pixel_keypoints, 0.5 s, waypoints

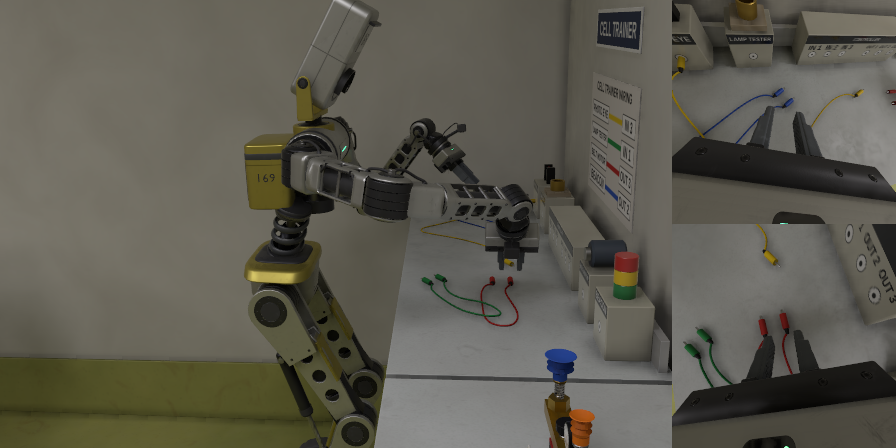R 393 90 1582, 16 64 75, 97 2 -22, 28. L 390 -120 2006, 66 73 -15, -48 26 -84, 28. Base. Camera 600, -5 -96 -27

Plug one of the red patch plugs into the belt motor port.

R676510505662561504684561505 L606391500632439500637433500 B500500500
